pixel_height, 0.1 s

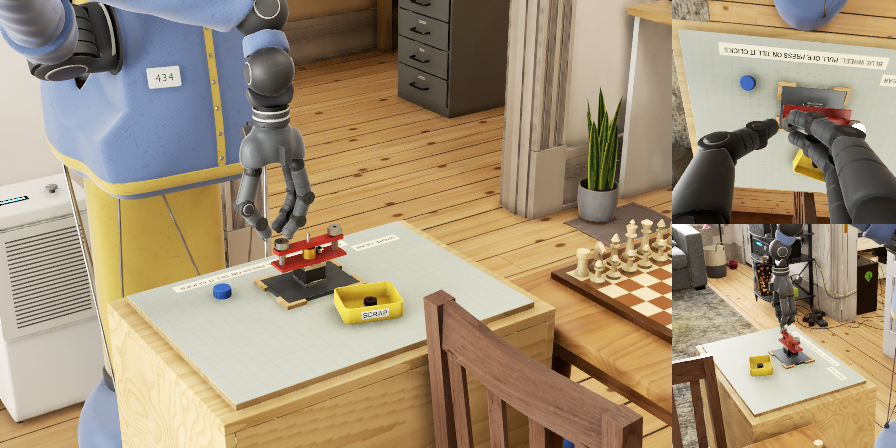R -113 756 1691, -1 100 -1, 83 1 55, 12, tips 0 -18 176, 15 15 178, -15 17 179. Camera 894, -1 41 91, 100 1 0

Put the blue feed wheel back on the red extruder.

R253224141500456500523t500488500i500514500m500513499
